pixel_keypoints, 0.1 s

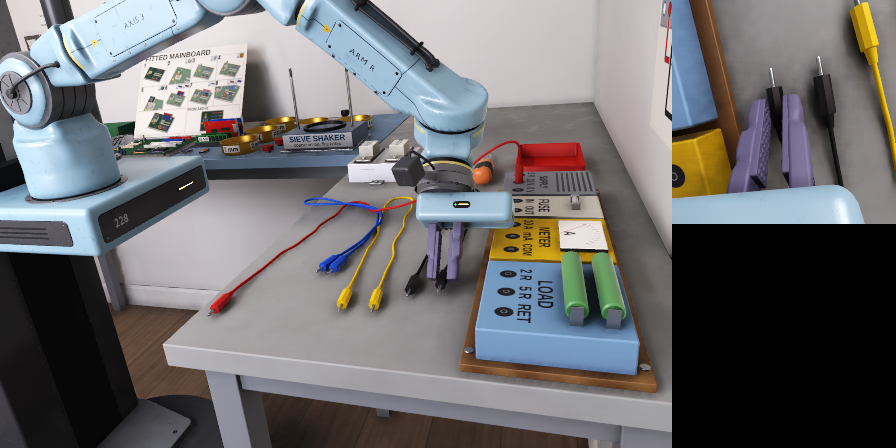R 116 51 601, -12 96 -26, -92 -1 39, 10. Base. Camera 296, -12 -93 -35

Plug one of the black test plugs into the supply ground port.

R605375475610527495593527492
